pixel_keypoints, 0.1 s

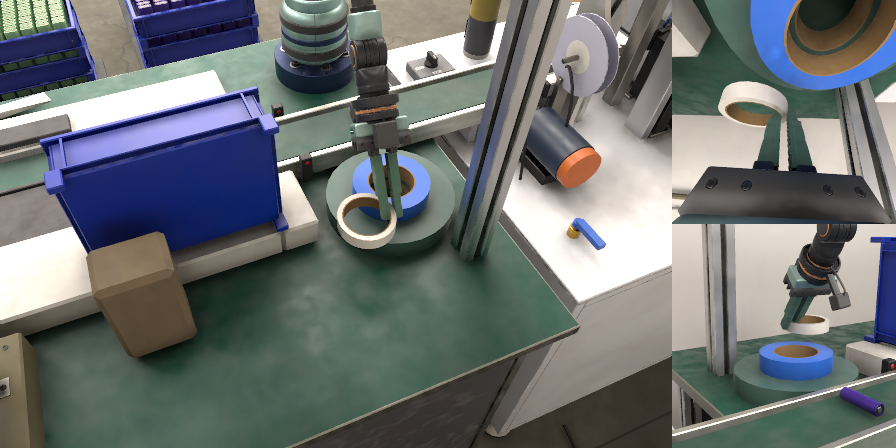R 84 -20 873, 16 97 19, 97 -19 16, 8. Camera 753, 0 -64 -77

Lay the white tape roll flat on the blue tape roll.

R551327530559443531571439530
